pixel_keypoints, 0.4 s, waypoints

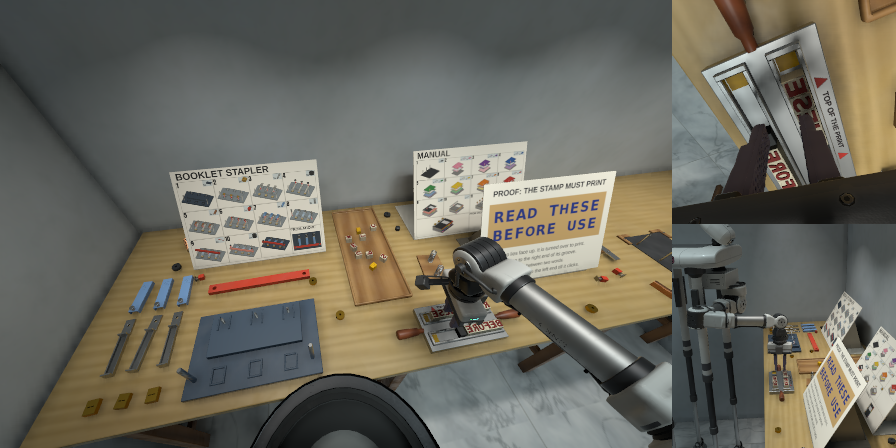R 281 223 573, 12 72 69, -3 -69 72, 28. Base. Camera 1419, 0 -73 -69

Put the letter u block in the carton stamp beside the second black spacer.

R584549613575604598578582588 B500500500
